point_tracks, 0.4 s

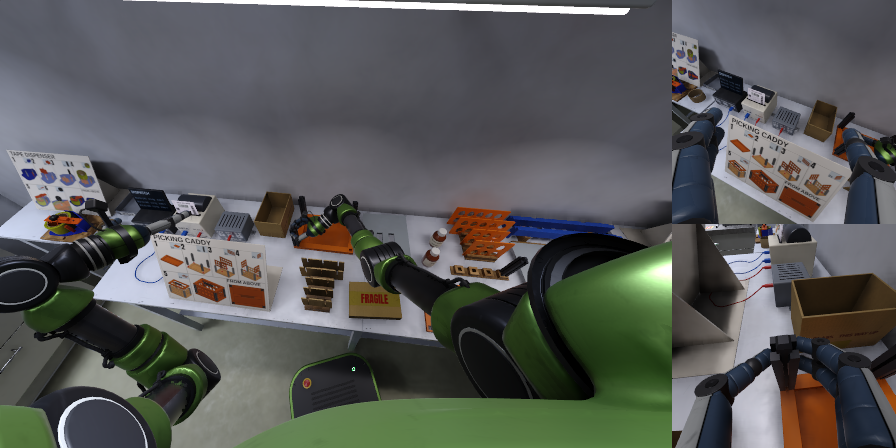R -177 28 950, -83 17 53, 18 -82 54, 19, tips 0 -18 144, 12 18 146, -12 18 146. L -442 -8 539, -21 -35 91, 97 -19 14, 126, tips 0 75 145, 12 -74 147, -12 -74 147. Base. Camera 922, 0 -58 -81
0: (315.7, 225.0, 0.887)
1: (292.1, 233.5, 0.939)
2: (294.6, 225.8, 0.960)
3: (0.000, -0.018, 0.144)
4: (0.012, 0.018, 0.146)
5: (-0.012, 0.018, 0.146)
10: (116.9, 241.0, 0.429)
11: (183.4, 214.0, 0.549)
12: (117.3, 225.7, 0.528)
13: (0.000, 0.075, 0.145)
14: (0.012, -0.074, 0.147)
15: (-0.012, -0.074, 0.147)
base: (0.000, 0.000, 0.000)

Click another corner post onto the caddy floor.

0: (316.4, 227.1, 0.897)
1: (293.6, 234.0, 0.953)
2: (295.1, 229.3, 0.967)
3: (0.000, 0.012, 0.128)
4: (0.012, -0.011, 0.131)
5: (-0.012, -0.010, 0.131)
10: (116.9, 241.1, 0.429)
11: (183.4, 214.1, 0.549)
12: (117.2, 225.8, 0.528)
